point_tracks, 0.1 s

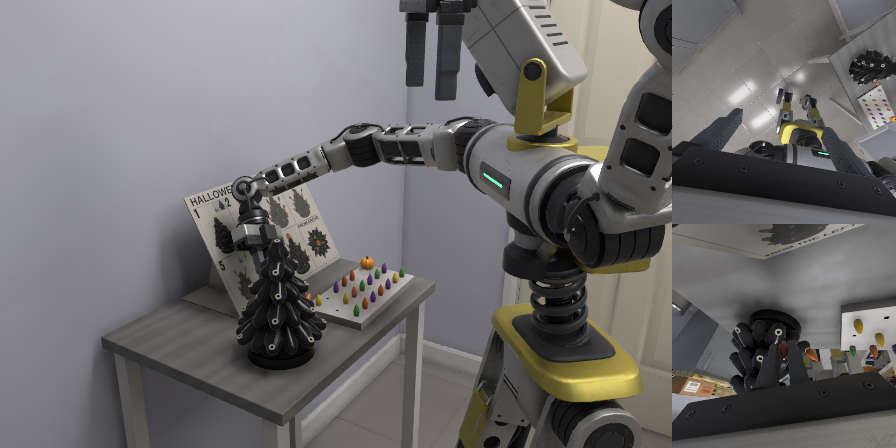R -148 121 1329, 26 93 -26, 64 3 77, 12. L 104 -158 677, 0 94 33, -14 -33 93, 110. Base. Camera 669, 0 -94 -34
0: (254.9, 227.3, 1.360)
1: (261.9, 278.9, 1.316)
2: (272.7, 278.3, 1.341)
10: (433.7, -36.2, 0.637)
11: (412.9, 74.8, 0.737)
12: (446.3, 88.1, 0.616)
base: (0.000, 0.000, 0.000)

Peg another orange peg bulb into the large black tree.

0: (251.8, 232.7, 1.359)
1: (260.5, 284.0, 1.318)
2: (267.4, 283.7, 1.334)
10: (434.2, -36.3, 0.636)
11: (413.3, 74.7, 0.737)
12: (446.8, 88.0, 0.616)
